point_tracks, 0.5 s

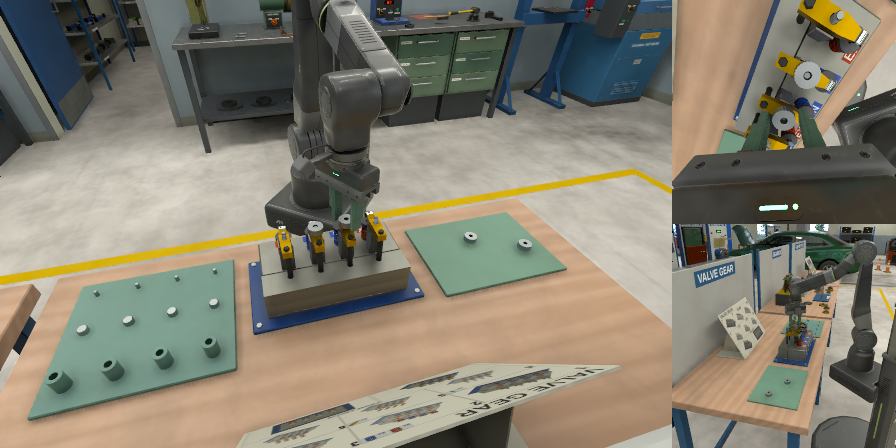R 19 -11 637, 1 77 63, -71 -44 55, 37. Base. Camera 561, -1 -78 -63
0: (345.5, 160.7, 0.561)
1: (356.4, 223.9, 0.622)
2: (334.4, 210.9, 0.653)
base: (0.000, 0.000, 0.000)

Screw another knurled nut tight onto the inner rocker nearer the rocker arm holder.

0: (345.8, 160.7, 0.561)
1: (357.1, 215.8, 0.640)
2: (333.6, 218.8, 0.634)
